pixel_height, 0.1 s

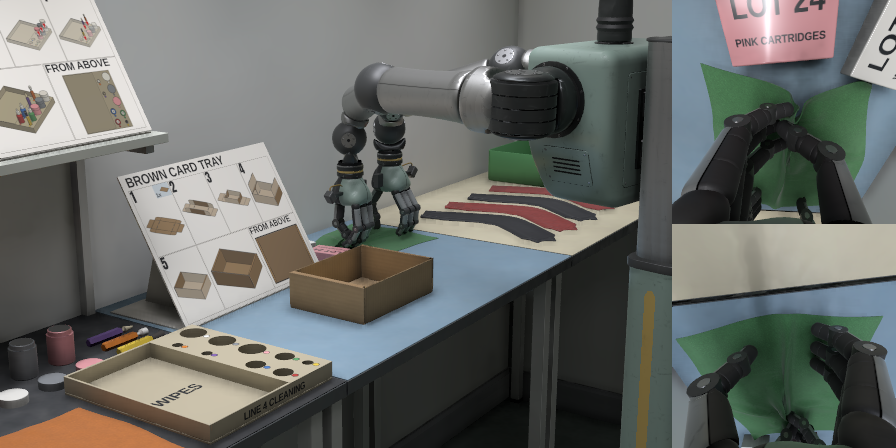R 123 624 2425, 2 100 -1, 79 -2 -61, 62, tips 0 -41 145, 23 39 147, 0 38 147, -23 38 147. L 28 626 2295, 1 100 -2, -79 2 61, 0, tips 0 0 142, 23 1 144, 0 -11 148, -23 1 144. Base. Camera 646, 0 25 97, 100 1 0

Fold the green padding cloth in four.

R390225020500500500501t500500500i500500500m500500500r500500500 L351239020t500495498i500500500m500511496r500501500 B500500500
